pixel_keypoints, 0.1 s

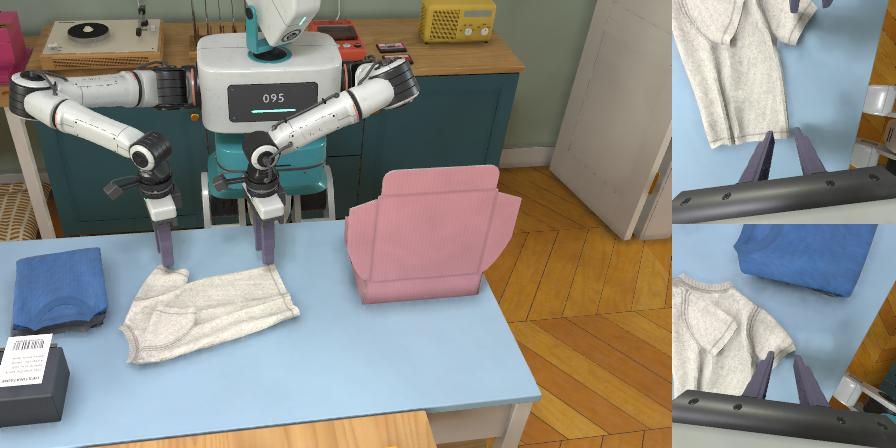R -366 63 1456, -5 78 62, -40 -58 71, 36. L -155 59 1477, -4 78 62, -40 -58 71, 36. Base. Camera 1788, 4 -78 -62

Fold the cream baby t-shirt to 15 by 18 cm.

R325487511334564511328541510 L427486510424538509432562510 B500500500
